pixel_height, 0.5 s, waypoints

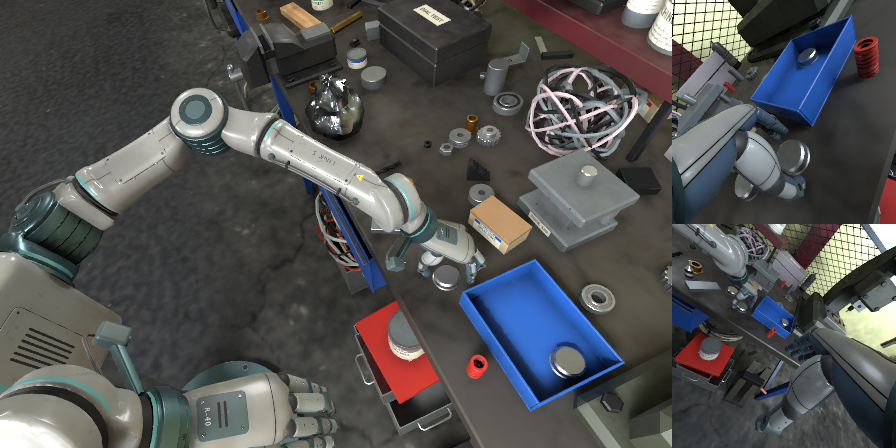R -130 441 64, 0 100 0, 97 0 25, 93, tips 15 -10 122, 21 103 119, 4 105 123, -13 105 119, -28 101 98. L 124 664 334, 0 100 -1, -99 0 15, 66, tips 14 -7 122, 24 -88 123, 6 -88 123, -9 -32 79, -18 -32 70. Camera 683, -12 81 57, 99 14 0

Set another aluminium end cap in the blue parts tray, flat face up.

R275414241 L448273015500500500485t501490500i500509500m500509500r500500499l500500500
